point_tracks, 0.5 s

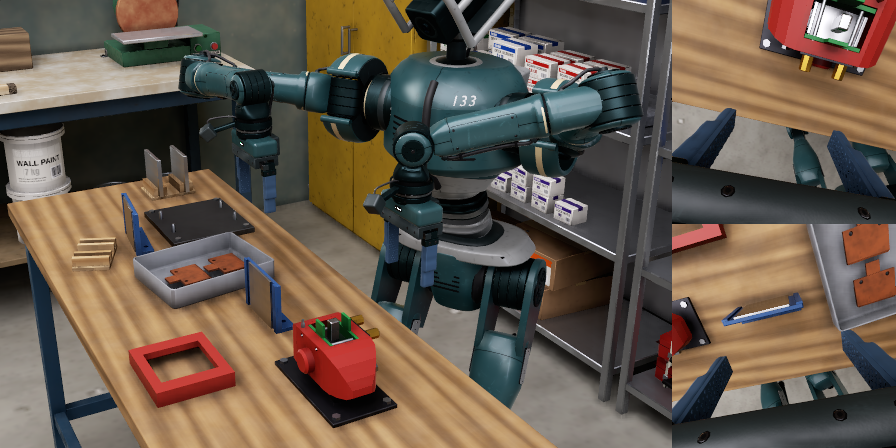R -149 -53 1742, 1 92 38, -47 -33 82, 110. L 119 69 1505, 0 92 39, -49 -34 80, 93. Base. Camera 865, 0 -92 -39
0: (252.7, 133.8, 1.696)
1: (269.9, 205.9, 1.689)
2: (242.6, 184.6, 1.795)
10: (410.4, 196.9, 1.458)
11: (389.3, 253.1, 1.550)
12: (427.9, 279.1, 1.460)
base: (0.000, 0.000, 0.000)

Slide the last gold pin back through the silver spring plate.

10: (431.6, 184.4, 1.454)
11: (406.4, 239.6, 1.553)
12: (453.2, 268.7, 1.449)
base: (0.000, 0.000, -0.001)
